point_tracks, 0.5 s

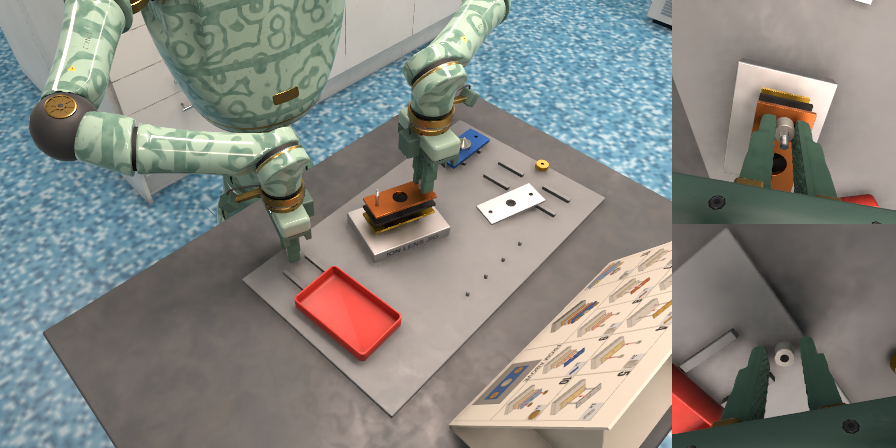R -79 41 991, 3 66 75, -40 -68 62, 26. L 148 -73 973, 3 67 74, 41 66 -63, 15. Base. Camera 1668, -2 -67 -74
0: (282.5, 198.4, 0.901)
1: (293.8, 256.4, 0.976)
2: (284.5, 237.5, 1.005)
10: (428.5, 123.1, 0.884)
11: (427.8, 186.5, 0.962)
12: (417.2, 173.7, 0.984)
base: (0.000, 0.000, 0.000)

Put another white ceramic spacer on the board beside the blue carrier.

0: (307.8, 154.3, 0.850)
1: (322.3, 227.2, 0.914)
2: (303.1, 193.0, 0.966)
10: (439.3, 88.3, 0.863)
11: (437.1, 155.3, 0.941)
12: (427.2, 144.2, 0.961)
